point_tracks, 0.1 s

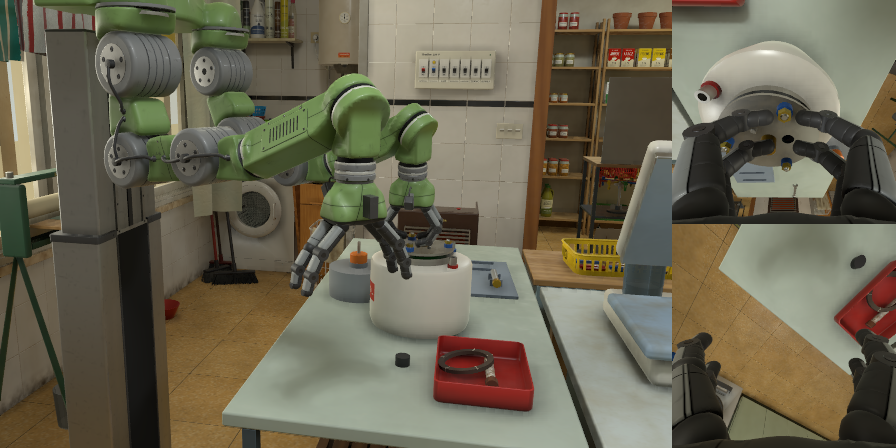R 25 83 909, -1 98 22, 87 -10 49, 126, tips 19 -85 140, 18 85 140, -18 85 140, -18 -85 140. L 160 42 1298, 3 92 39, -98 -6 21, 21, tips 19 19 131, 18 -18 131, -18 -18 131, -18 18 130. Base. Camera 503, 1 -98 -21
0: (353.4, 199.7, 0.882)
1: (308.2, 286.2, 0.873)
2: (392.0, 272.2, 0.944)
3: (0.019, -0.085, 0.140)
4: (0.018, 0.085, 0.140)
5: (-0.018, 0.085, 0.140)
6: (-0.018, -0.085, 0.140)
10: (411.2, 189.5, 1.251)
11: (400.3, 241.9, 1.302)
12: (419.6, 243.2, 1.293)
13: (0.019, 0.019, 0.131)
14: (0.018, -0.018, 0.131)
15: (-0.018, -0.018, 0.131)
16: (-0.018, 0.018, 0.130)
base: (0.000, 0.000, 0.000)

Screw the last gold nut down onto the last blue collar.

0: (353.3, 199.5, 0.882)
1: (308.2, 286.0, 0.873)
2: (392.0, 272.0, 0.945)
10: (411.4, 189.6, 1.250)
11: (399.7, 242.1, 1.301)
12: (419.2, 243.1, 1.294)
14: (0.018, -0.019, 0.131)
15: (-0.018, -0.017, 0.130)
